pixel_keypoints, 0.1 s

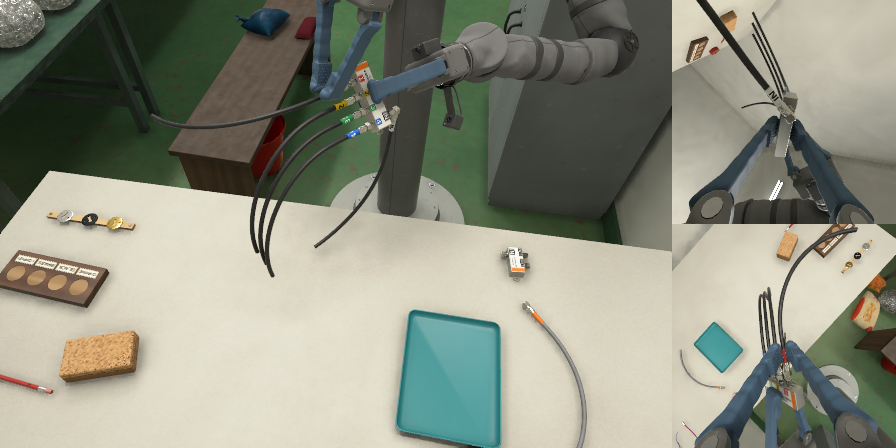R -13 -188 672, -27 78 57, -64 -58 50, 6. L 52 -192 718, -78 40 -48, 51 -2 -86, 16. Camera 753, -4 -62 -78

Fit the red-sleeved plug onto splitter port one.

R517158502497299503487288500 L590273500538302509530307490
